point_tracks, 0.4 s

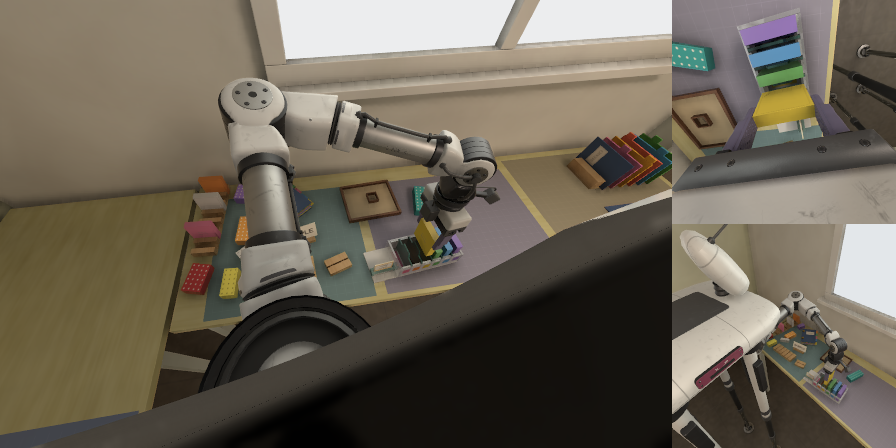R 233 19 605, 0 56 83, 26 80 -54, 72. Base. Head -20 56. Camera 649, 0 -56 -83
0: (447.4, 199.5, 0.506)
1: (420.4, 216.1, 0.630)
2: (437.8, 246.4, 0.580)
base: (0.000, 0.000, 0.000)
head: (-0.355, 0.982)

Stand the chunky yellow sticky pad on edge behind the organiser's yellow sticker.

0: (439.3, 213.6, 0.547)
1: (415.6, 227.0, 0.670)
2: (431.1, 255.2, 0.622)
